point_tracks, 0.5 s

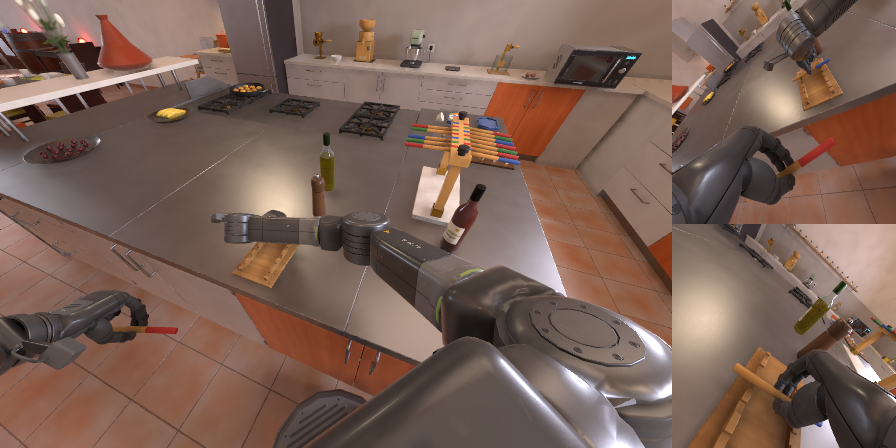R -197 33 759, 6 56 82, 35 -79 51, 7, tips 15 36 124, 23 58 126, 6 58 125, -10 41 58, -21 40 52. L -403 208 446, 0 71 71, -4 71 -71, 7, tips 15 -36 124, 24 -58 125, 6 -58 125, -10 -43 55, -22 -42 51. Base. Head -28 45. Camera 604, 0 -71 -71
0: (265.6, 211.4, 0.660)
1: (275.0, 236.1, 0.752)
2: (278.8, 229.6, 0.766)
3: (0.015, 0.036, 0.124)
4: (0.023, 0.058, 0.126)
5: (0.006, 0.058, 0.125)
6: (-0.010, 0.041, 0.058)
7: (-0.021, 0.040, 0.052)
10: (84.8, 299.4, 0.361)
11: (127.7, 334.7, 0.436)
12: (137.0, 320.4, 0.455)
13: (0.015, -0.036, 0.124)
14: (0.024, -0.058, 0.125)
15: (0.006, -0.058, 0.125)
16: (-0.010, -0.043, 0.055)
17: (-0.022, -0.042, 0.051)
base: (0.000, 0.000, 0.000)
head: (-0.492, 0.786)

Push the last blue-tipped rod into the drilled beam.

0: (281.3, 185.3, 0.597)
1: (289.1, 216.0, 0.688)
2: (290.3, 210.9, 0.700)
3: (0.016, 0.048, 0.120)
4: (0.022, 0.050, 0.123)
5: (0.005, 0.052, 0.123)
6: (-0.010, 0.044, 0.055)
7: (-0.021, 0.041, 0.052)
10: (85.2, 299.2, 0.361)
11: (129.2, 332.6, 0.439)
12: (136.0, 322.1, 0.453)
13: (0.016, -0.047, 0.121)
14: (0.023, -0.052, 0.123)
15: (0.006, -0.052, 0.122)
16: (-0.010, -0.042, 0.056)
17: (-0.021, -0.042, 0.051)
head: (-0.490, 0.786)
